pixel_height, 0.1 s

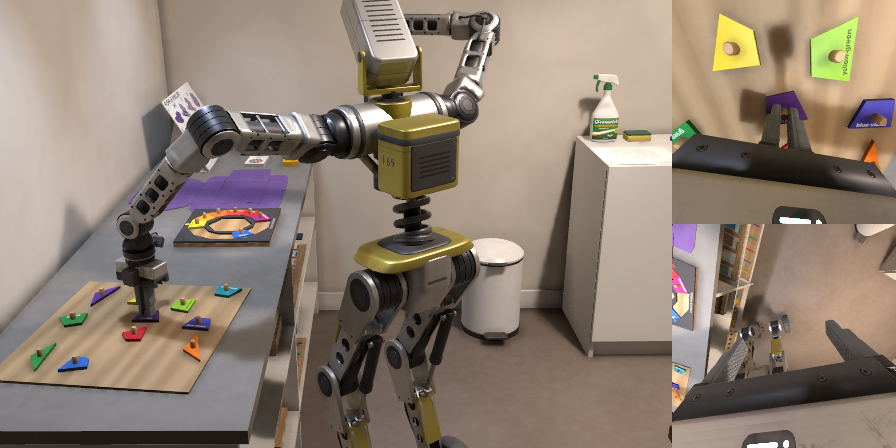R 129 439 2254, 0 100 0, 83 0 56, 110. L -446 766 1539, 0 100 0, 88 0 -48, 11. Base. Camera 794, -1 35 94, 100 3 0

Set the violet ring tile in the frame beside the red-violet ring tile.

L145305038500500500489 B500500500
